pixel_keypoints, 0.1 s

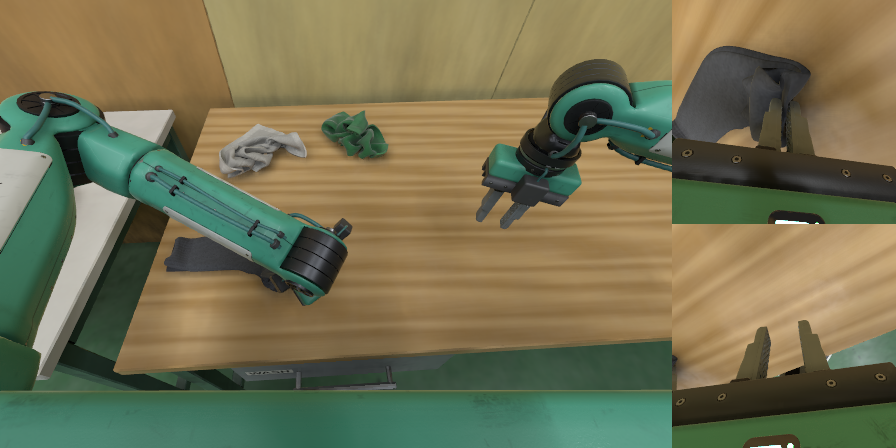R 268 -12 500, -8 61 79, 95 30 -13, 30. L -92 100 581, -31 24 92, 55 83 -4, 6. Base. Head 0 52. Camera 1339, 0 -61 -79

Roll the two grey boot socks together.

R700406500 L462561498454579498449567498 B500500500 E500500
